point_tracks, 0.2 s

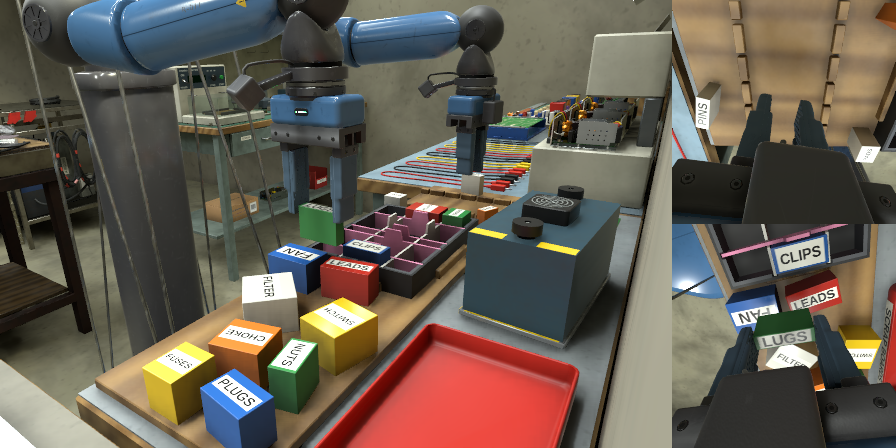R -18 -21 539, 2 94 34, 80 18 -57, 54. L 238 -103 835, 3 94 34, -71 26 -66, 24. Base. Camera 281, -3 -94 -34
0: (315.3, 96.5, 0.498)
1: (295.1, 199.4, 0.560)
2: (345.6, 209.8, 0.517)
10: (473.8, 95.3, 0.795)
11: (462.3, 167.2, 0.820)
12: (475.2, 162.9, 0.850)
base: (0.000, 0.000, 0.000)

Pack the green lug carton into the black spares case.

0: (351.8, 93.9, 0.533)
1: (329.3, 191.3, 0.594)
2: (378.5, 199.9, 0.553)
10: (476.2, 94.7, 0.843)
11: (464.6, 162.5, 0.869)
12: (477.8, 158.7, 0.897)
